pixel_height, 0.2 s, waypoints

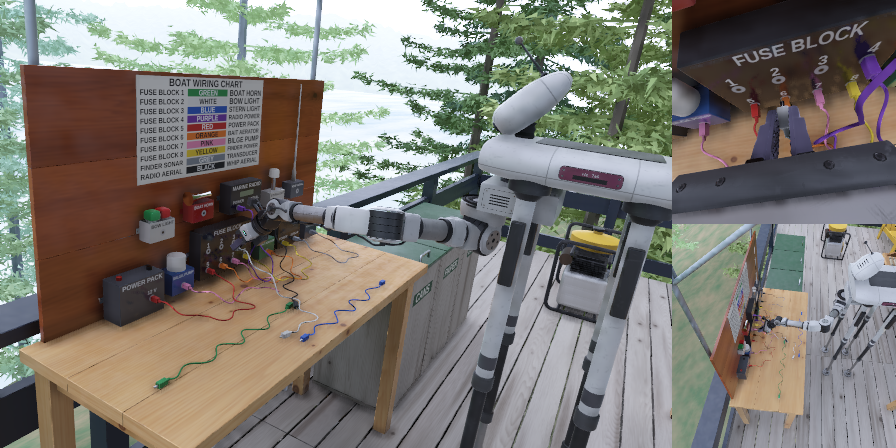R -258 589 1545, -61 70 37, 51 0 86, 13. Base. Camera 732, 3 30 95, 99 -11 0

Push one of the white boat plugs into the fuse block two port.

R232245135500500501487 B500500500
